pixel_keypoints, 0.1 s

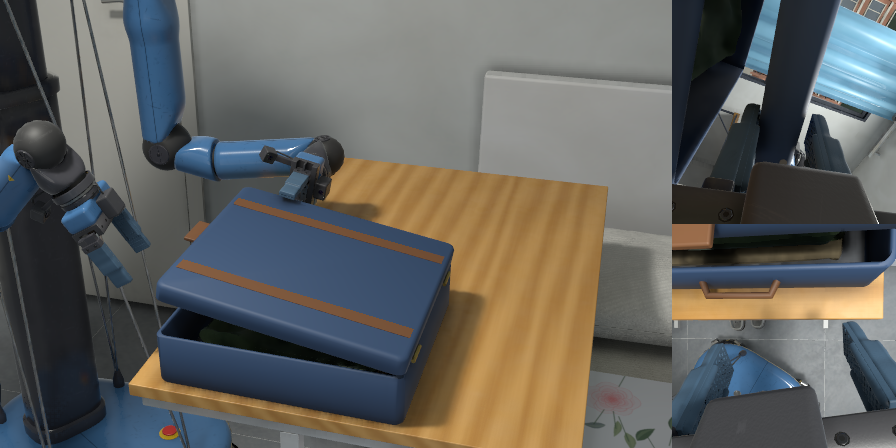R -321 56 1510, 51 77 39, -11 51 -85, 90. L -84 -32 1664, -28 44 -85, 17 -85 -49, 38. Base. Camera 886, -1 -89 -46

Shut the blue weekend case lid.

R248463500 L471439504451461505448500504
